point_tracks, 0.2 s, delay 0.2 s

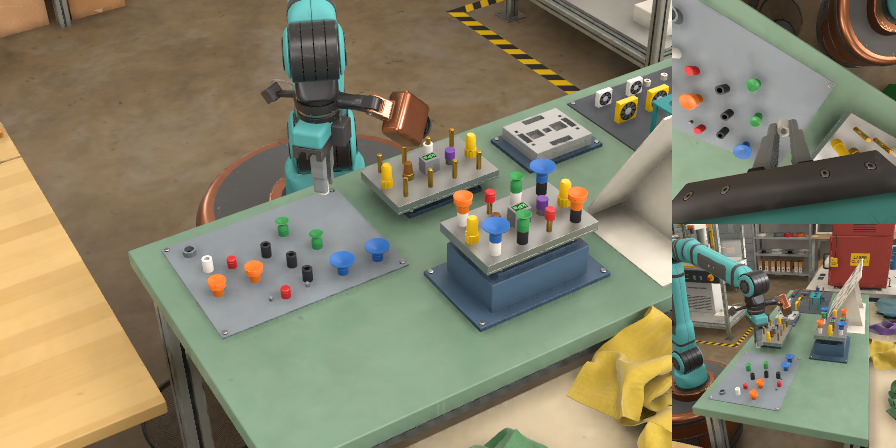R -19 -67 1725, 5 80 60, 34 -58 74, 15. Camera 1068, -6 -80 -60
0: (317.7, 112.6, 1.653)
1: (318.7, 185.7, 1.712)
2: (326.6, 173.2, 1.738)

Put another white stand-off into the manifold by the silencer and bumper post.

0: (381.1, 89.9, 1.648)
1: (384.1, 163.1, 1.709)
2: (383.6, 152.6, 1.732)
